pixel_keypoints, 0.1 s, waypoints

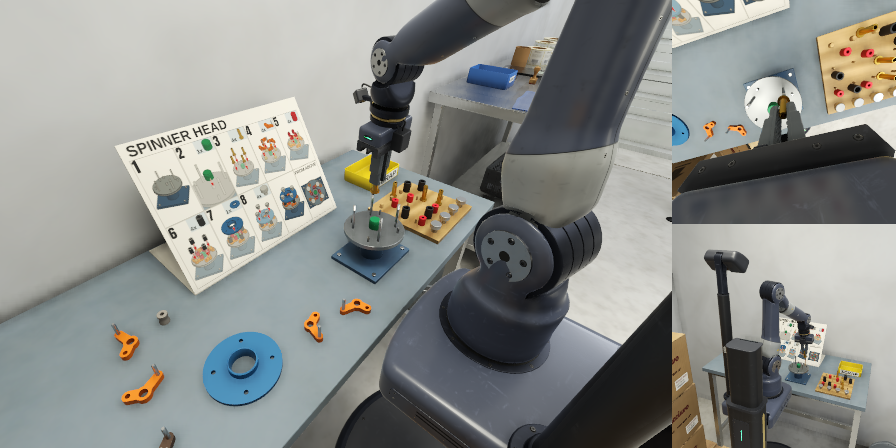R 86 -97 689, -6 74 67, 64 -49 60, 11. Base. Camera 1314, 3 -80 -60

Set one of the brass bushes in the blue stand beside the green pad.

R549348504537433509543427500 B500500500
